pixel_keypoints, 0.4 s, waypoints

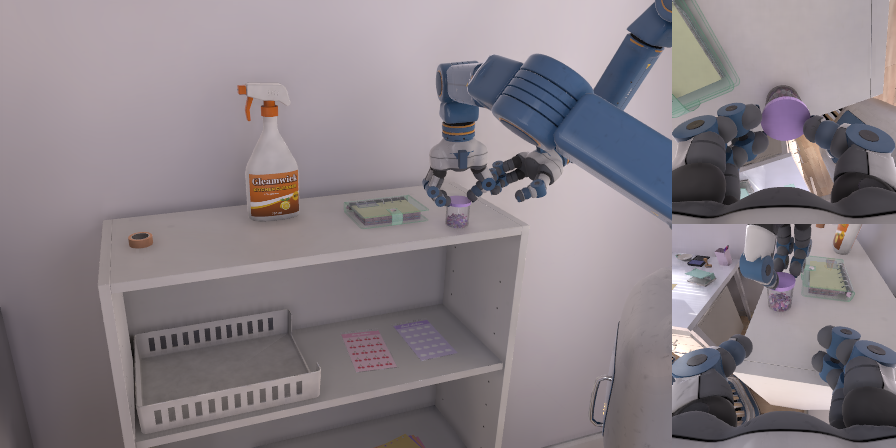R 354 -75 1202, -82 54 -20, -42 -33 84, 60, tips 0 -42 116, 15 40 117, -15 40 117. L 235 -55 1139, 8 91 40, 100 -8 -1, 34, tips 0 29 108, 16 -28 110, -15 -27 110. Camera 1482, 0 -93 -37

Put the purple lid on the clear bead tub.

R715398500686453498658435502t500500500i500499500m500499500 L620363499636452499605455499t500503500i500498500m500496500
